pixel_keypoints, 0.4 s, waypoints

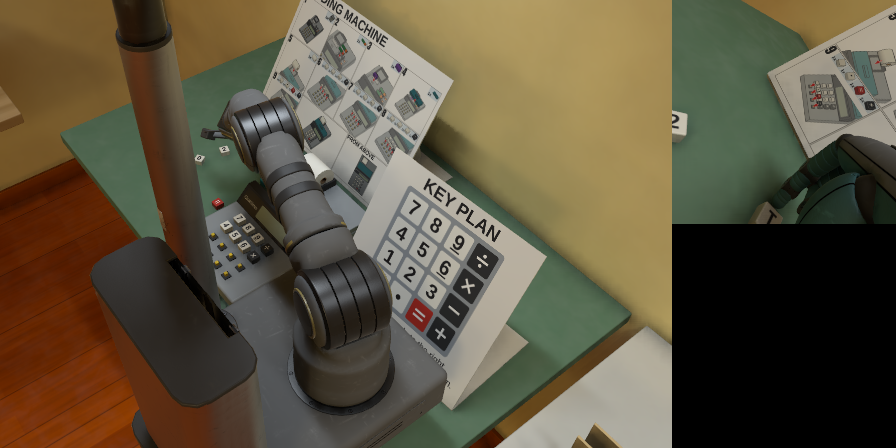R -144 -133 1568, -1 67 75, 37 -69 62, 14, tips 13 20 104, 13 57 105, 5 37 62. Base. Camera 1101, 1 -66 -75

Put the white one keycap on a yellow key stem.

R425335501426409502431396499t500504500i500494500m500500499 B500500500
